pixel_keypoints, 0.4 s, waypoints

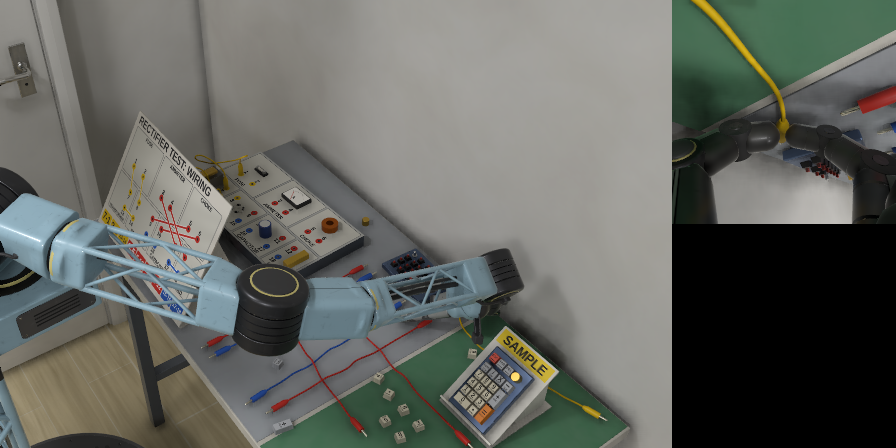R 263 184 1854, -13 32 94, -99 -10 -10, 4, tips 0 -16 157, 30 119 161, 0 11 159, -30 117 163. Base. Camera 1358, 1 -76 -65

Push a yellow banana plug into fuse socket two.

R635602497624622497616621497t500505498i500495504m500489496r500500499 B500500500
